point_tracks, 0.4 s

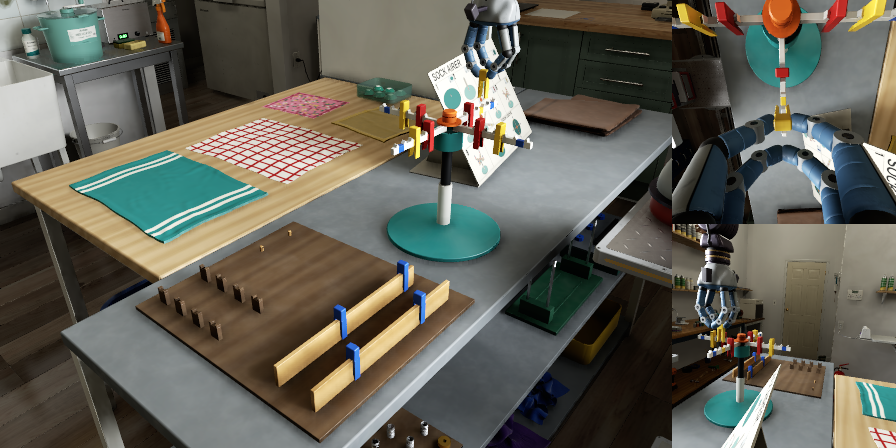R 309 -312 1177, 4 87 48, -72 -31 62, 11, tips 18 -14 145, 18 13 146, -18 2 143, -18 -7 143. Base. Camera 1499, -4 -87 -49
0: (493.4, 5.8, 1.119)
1: (494.8, 69.5, 1.168)
2: (481.3, 67.3, 1.187)
3: (0.018, -0.014, 0.145)
4: (0.018, 0.013, 0.146)
5: (-0.018, 0.002, 0.143)
6: (-0.018, -0.007, 0.143)
base: (0.000, 0.000, 0.000)

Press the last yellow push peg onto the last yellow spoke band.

0: (490.1, 16.0, 1.122)
1: (489.0, 78.6, 1.175)
2: (480.4, 77.0, 1.188)
3: (0.018, 0.017, 0.126)
4: (0.016, -0.032, 0.112)
5: (-0.018, -0.034, 0.113)
6: (-0.018, 0.030, 0.115)
